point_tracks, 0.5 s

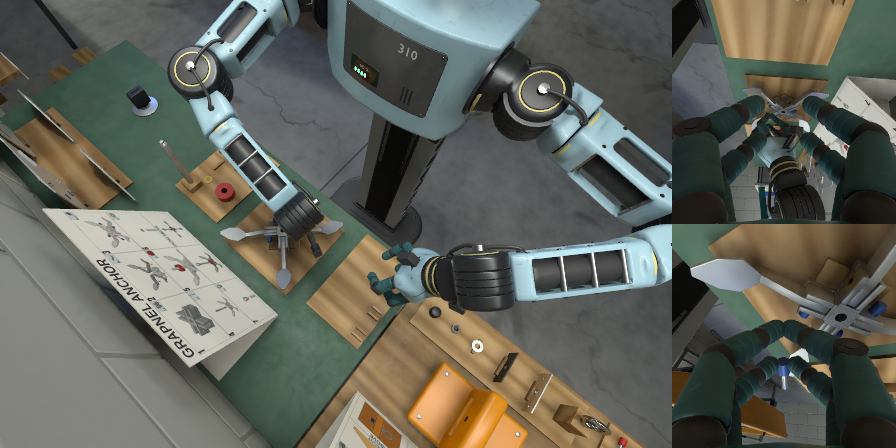R -79 -18 816, -6 -2 100, -91 41 -5, 0, tips 19 -6 130, 19 6 130, -19 11 131, -19 -13 131. L 95 90 621, -40 9 91, -58 74 -33, 30, tips 18 23 131, 19 -23 131, -19 -24 131, -19 23 131. Base. Camera 843, 3 -38 -92
0: (300.3, 215.7, 0.696)
1: (306.1, 213.9, 0.817)
2: (298.6, 217.3, 0.816)
3: (0.019, -0.006, 0.130)
4: (0.019, 0.006, 0.130)
5: (-0.019, 0.011, 0.131)
6: (-0.019, -0.013, 0.131)
10: (429.0, 274.9, 0.512)
11: (379.1, 282.3, 0.613)
12: (393.4, 261.1, 0.629)
13: (0.018, 0.023, 0.131)
14: (0.019, -0.023, 0.131)
15: (-0.019, -0.024, 0.131)
16: (-0.019, 0.023, 0.131)
base: (0.000, 0.000, 0.000)

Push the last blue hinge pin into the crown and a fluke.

0: (312.6, 245.1, 0.684)
1: (312.9, 231.9, 0.802)
2: (312.1, 240.1, 0.804)
3: (0.019, 0.001, 0.127)
4: (0.019, -0.005, 0.124)
5: (-0.019, -0.003, 0.125)
6: (-0.019, 0.002, 0.126)
